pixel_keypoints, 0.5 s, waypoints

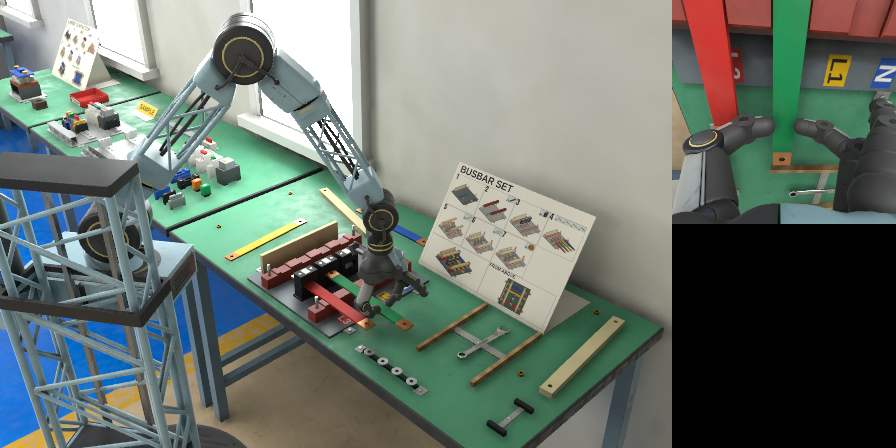R 115 206 1704, 7 85 52, 76 -38 53, 22, tips 0 -23 158, 30 114 166, 0 22 161, -30 113 166. Base. Camera 1066, -4 -87 -49

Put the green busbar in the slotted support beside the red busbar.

R541560502539623505547617500t500515492i500485509m500475485r500486509
